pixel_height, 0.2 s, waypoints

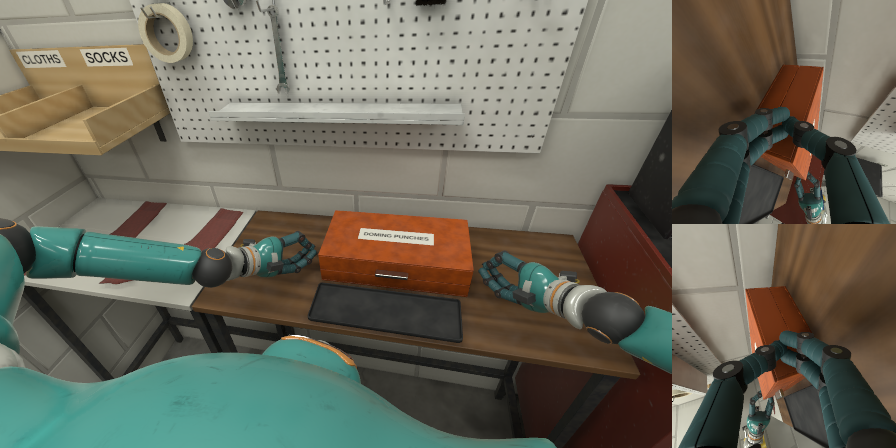R 280 527 507, -37 40 84, 15 92 -37, 0, tips 0 -6 145, 12 4 146, -12 3 146. L -102 529 599, 68 41 61, 31 -91 27, 0, tips 0 7 145, 12 -2 146, -12 -2 146. Base. Camera 596, -4 61 79, 100 7 0

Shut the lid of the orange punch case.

R499266087500500500501t500498500i500503500m500502500 L300245086t500502500i500496500m500497500 B500500500
